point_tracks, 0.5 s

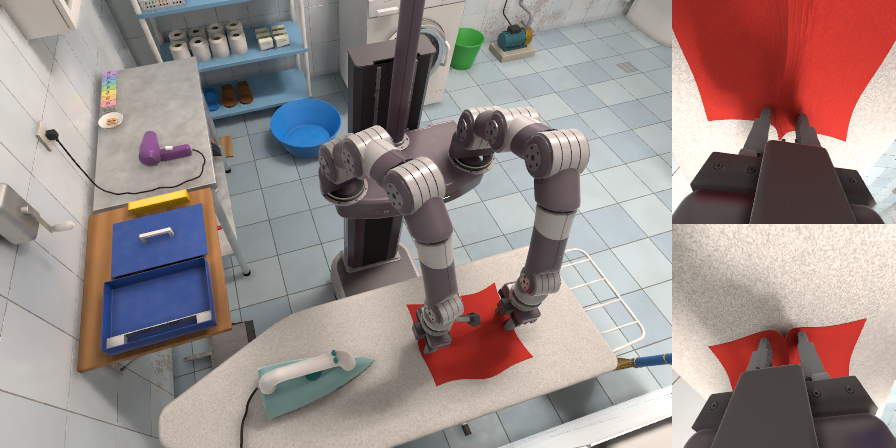R 231 296 1010, 3 57 82, -23 -80 56, 38. L 445 246 1038, 2 57 82, -23 -80 55, 38. Base. Camera 1118, -2 -57 -82
0: (433.9, 322.3, 0.911)
1: (429.8, 350.4, 0.993)
2: (421.7, 328.4, 1.026)
10: (521.4, 298.2, 0.939)
11: (499.6, 306.8, 1.054)
12: (510.0, 327.3, 1.022)
base: (0.000, 0.000, 0.000)

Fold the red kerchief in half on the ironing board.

0: (433.4, 322.4, 0.909)
1: (427.5, 346.0, 0.998)
2: (422.8, 333.3, 1.017)
10: (521.2, 298.1, 0.937)
11: (501.6, 311.0, 1.045)
12: (507.5, 322.7, 1.027)
